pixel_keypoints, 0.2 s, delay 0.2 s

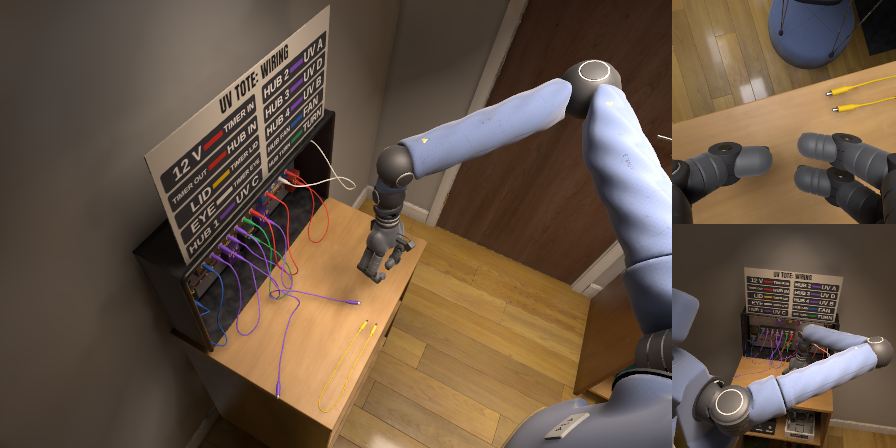R 130 129 1192, 2 76 65, -74 45 -51, 19, tips 0 -21 159, 15 20 160, -15 20 160. Base. Camera 1132, 7 -61 -79

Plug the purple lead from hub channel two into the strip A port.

R526545508533578514531592515t500500500i500500500m500500500 B500500500
